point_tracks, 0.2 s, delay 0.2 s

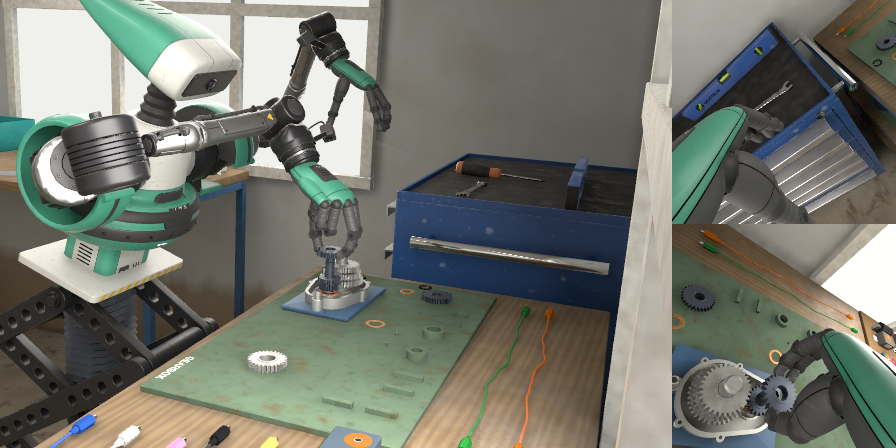R -7 36 1208, -5 97 23, 79 18 -59, 34, tips 13 22 124, 24 70 125, 6 72 125, -10 43 56, -22 42 51. L 42 -214 1601, -5 97 23, -92 -13 37, 96, tips 15 12 123, 21 -106 124, 4 -106 125, -13 -107 122, -28 -104 102. Base. Camera 422, 5 -97 -23
0: (334.6, 171.8, 1.181)
1: (317.8, 242.4, 1.224)
2: (344.3, 249.1, 1.193)
3: (0.013, 0.022, 0.124)
4: (0.024, 0.070, 0.125)
5: (0.006, 0.072, 0.125)
6: (-0.010, 0.043, 0.056)
7: (-0.022, 0.042, 0.051)
10: (357.8, 64.8, 1.574)
11: (329.7, 120.2, 1.623)
12: (380.5, 124.7, 1.580)
13: (0.015, 0.012, 0.123)
14: (0.021, -0.106, 0.124)
15: (0.004, -0.106, 0.125)
16: (-0.013, -0.107, 0.122)
17: (-0.028, -0.104, 0.102)
base: (0.000, 0.000, 0.000)

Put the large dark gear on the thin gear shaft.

0: (334.5, 184.1, 1.186)
1: (321.2, 254.9, 1.225)
2: (340.6, 260.0, 1.202)
3: (0.015, 0.040, 0.120)
4: (0.023, 0.062, 0.124)
5: (0.006, 0.062, 0.122)
6: (-0.011, 0.042, 0.056)
7: (-0.021, 0.041, 0.052)
10: (357.7, 64.7, 1.574)
11: (329.6, 120.2, 1.623)
12: (380.4, 124.7, 1.580)
